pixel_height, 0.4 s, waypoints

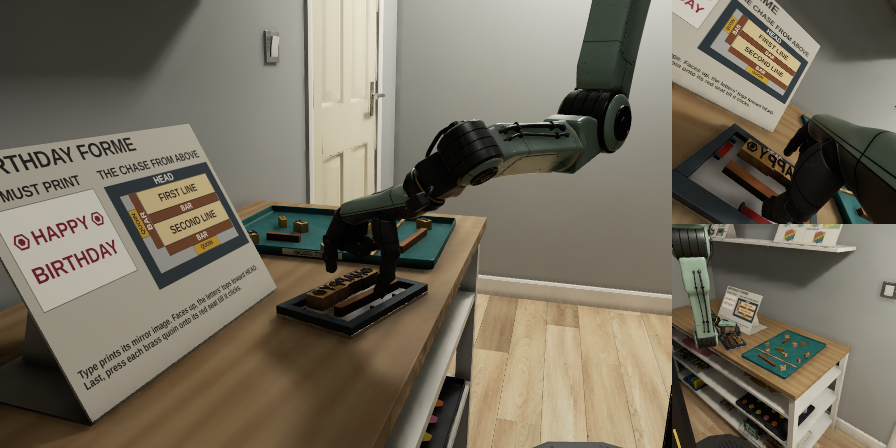R 30 304 892, -17 98 13, -78 -22 58, 49, tips 20 9 149, 20 102 150, 8 53 89, -13 48 79. Base. Camera 349, 0 24 97, 100 0 0

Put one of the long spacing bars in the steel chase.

R352279034500500500501t500499500i500501500r500500500
